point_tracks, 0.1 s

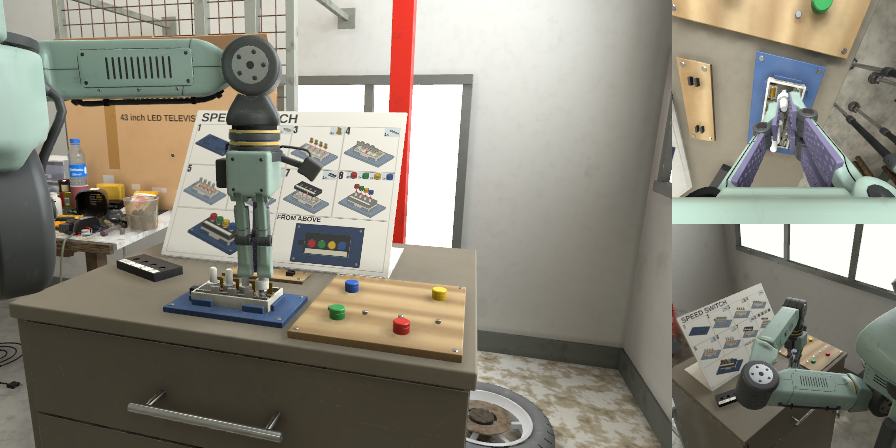R -105 50 633, -2 98 22, -7 21 -97, 9. Base. Camera 246, 1 -98 -22
0: (254.4, 170.4, 0.607)
1: (258.6, 257.7, 0.647)
2: (253.6, 264.2, 0.618)
base: (0.000, 0.000, 0.000)

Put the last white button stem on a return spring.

0: (254.4, 174.3, 0.608)
1: (258.6, 261.4, 0.647)
2: (253.7, 267.8, 0.620)
